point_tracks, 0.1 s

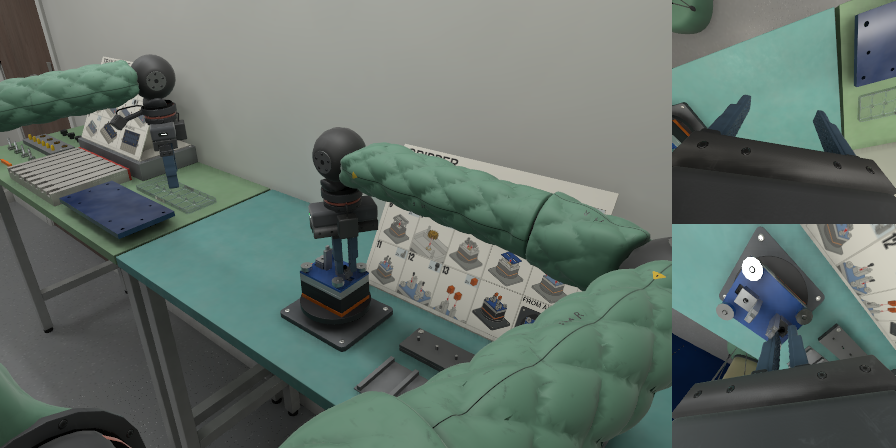R 18 73 961, 6 89 46, 98 -14 15, 13. L -356 -108 1169, 5 89 46, -29 -43 86, 88. Camera 1487, -5 -89 -46
0: (341.5, 203.1, 0.906)
1: (336.0, 265.2, 0.959)
2: (353.8, 262.4, 0.964)
10: (160.4, 119.5, 1.114)
11: (170.9, 165.0, 1.215)
12: (172.3, 182.2, 1.123)

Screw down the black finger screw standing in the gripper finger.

0: (341.9, 202.9, 0.906)
1: (334.2, 266.0, 0.956)
2: (356.4, 261.3, 0.966)
10: (160.3, 119.4, 1.114)
11: (170.7, 164.9, 1.215)
12: (172.2, 182.2, 1.122)
